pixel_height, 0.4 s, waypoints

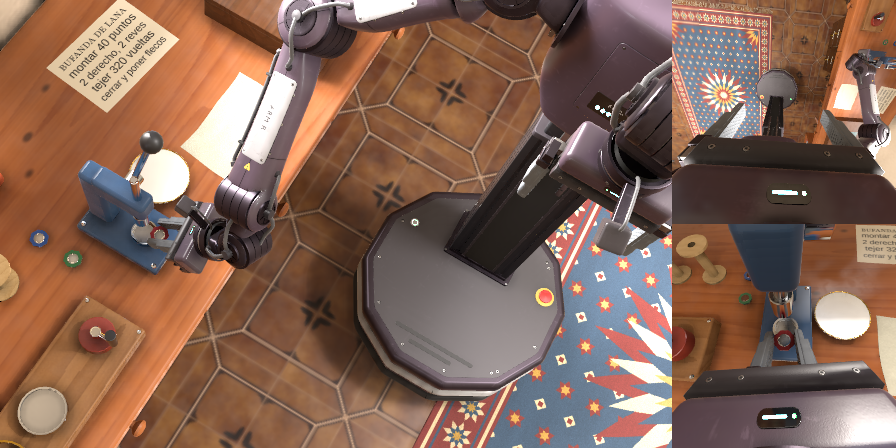R -108 1425 505, -67 68 28, 39 0 92, 29. L 364 804 327, 0 100 0, -86 0 50, 110. Camera 1497, 13 93 35, 99 -13 0

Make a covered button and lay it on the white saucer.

R156229069500499500471 L578215693500500500500
